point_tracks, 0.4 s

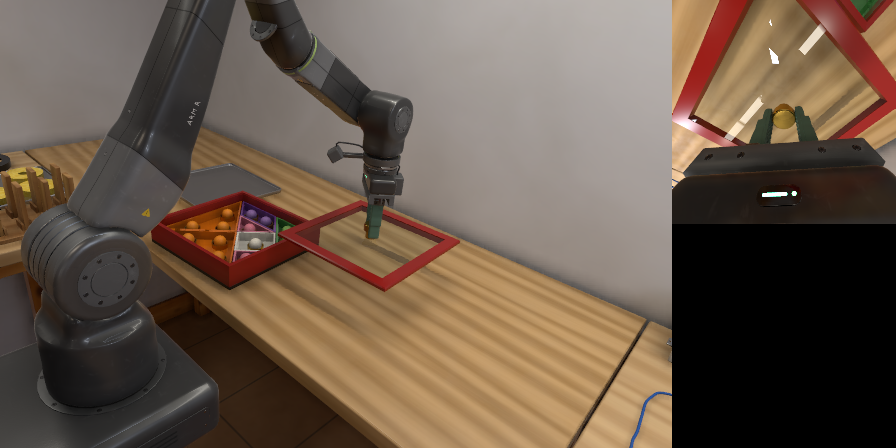R 72 7 956, -8 89 44, -6 -45 89, 31. Base. Camera 538, 9 -89 -44
0: (379.0, 169.3, 0.904)
1: (373.0, 232.4, 0.934)
2: (369.8, 220.7, 0.979)
base: (0.000, 0.000, 0.000)

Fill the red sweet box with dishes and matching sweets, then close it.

0: (318.4, 156.1, 0.936)
1: (314.2, 214.2, 0.980)
2: (313.8, 210.1, 0.998)
